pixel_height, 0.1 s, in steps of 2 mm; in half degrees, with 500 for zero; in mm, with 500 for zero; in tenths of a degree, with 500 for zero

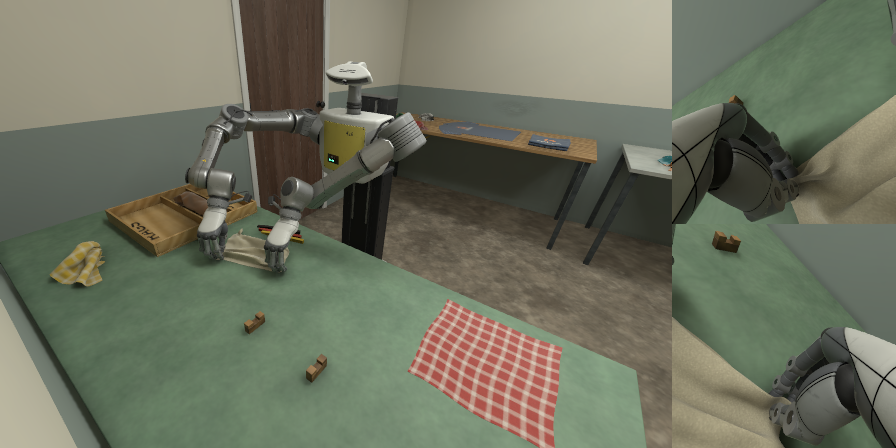R -357 575 792, 0 100 -1, -18 -1 -98, 0, tips 18 45 132, 26 58 135, 6 59 134, -11 55 131. L -163 574 742, -1 100 -1, 34 1 94, 0, tips 18 -44 132, 24 -60 135, 7 -60 135, -11 -55 132. Base. Camera 1410, 1 50 87, 100 -3 0

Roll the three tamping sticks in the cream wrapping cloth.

R219254416501500500500t502525489i495483493m500494497r500499500 L277265416500500500501t502476489i498516493m499509496r500500500 B500500500
